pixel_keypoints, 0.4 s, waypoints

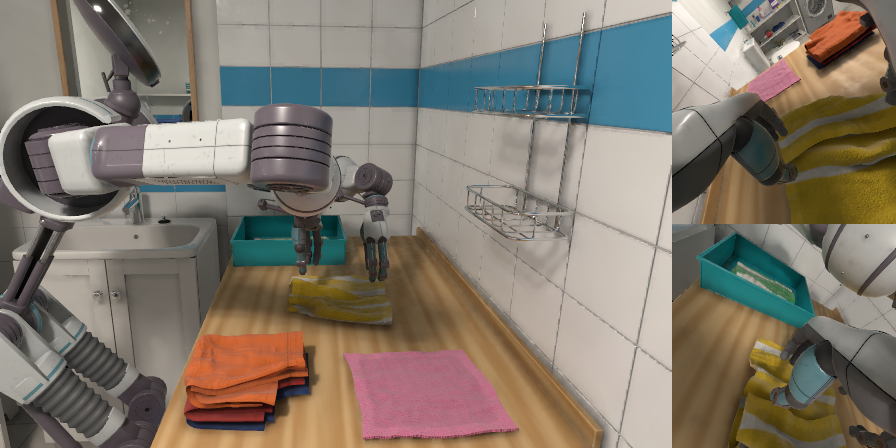R -80 106 1300, 0 97 26, 22 -25 94, 56, tips 21 20 153, 30 96 154, 6 96 154. L 98 122 1271, -1 97 26, -13 -26 96, 56, tips 21 -20 153, 29 -96 155, 6 -96 155. Base. Camera 543, 1 -96 -26

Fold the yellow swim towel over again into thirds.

R470492504467561508474548501t500500500i500500500m500500500 L536500508531556510538572504t499500500m500500500 B500500500
